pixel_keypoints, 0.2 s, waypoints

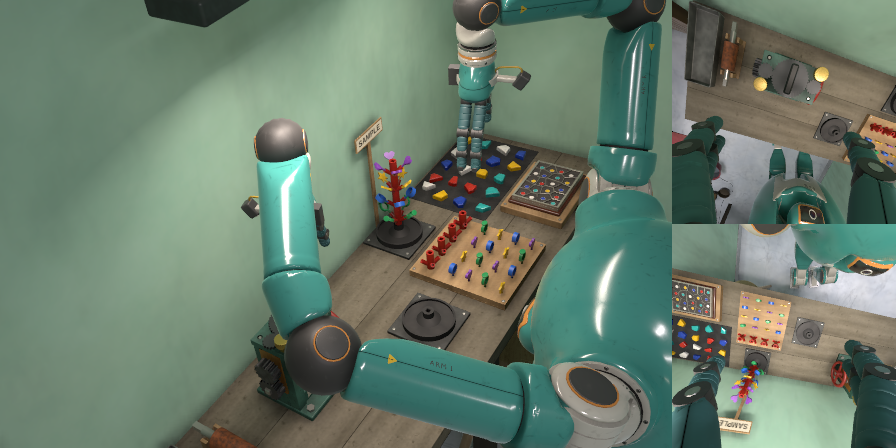R 241 -147 1248, 13 77 63, -34 63 -70, 126, tips 0 -75 146, 12 74 147, -12 74 147. L -44 71 1148, 13 77 63, 34 -63 70, 126, tips 0 75 145, 12 -74 147, -12 -74 147. Base. Camera 1080, -13 -77 -63

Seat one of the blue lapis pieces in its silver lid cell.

R641284516649344511633409518t500511500i500489500m500489500 B500500500
